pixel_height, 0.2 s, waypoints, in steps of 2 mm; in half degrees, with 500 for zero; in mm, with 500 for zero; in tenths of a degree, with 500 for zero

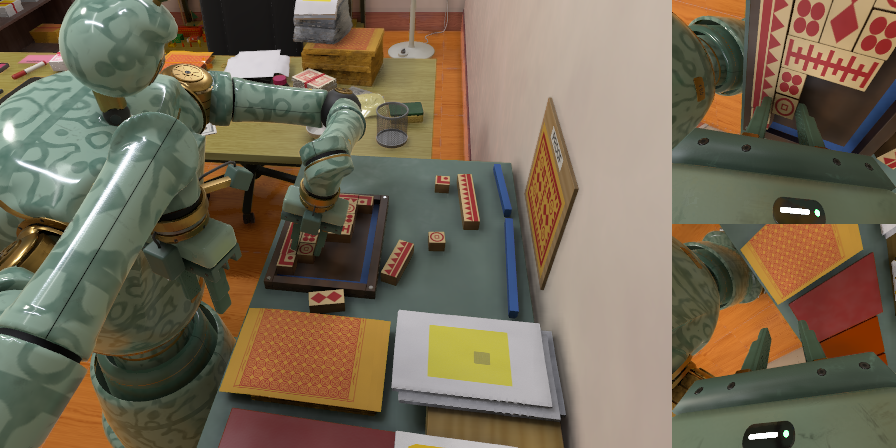R -189 470 393, 0 100 -1, 87 0 -49, 39. L -96 667 670, -26 97 4, 95 26 -16, 35. Base. Camera 1511, -4 68 74, 100 6 0

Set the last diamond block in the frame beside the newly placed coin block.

R205294521501500499500 L308242427 B500500500
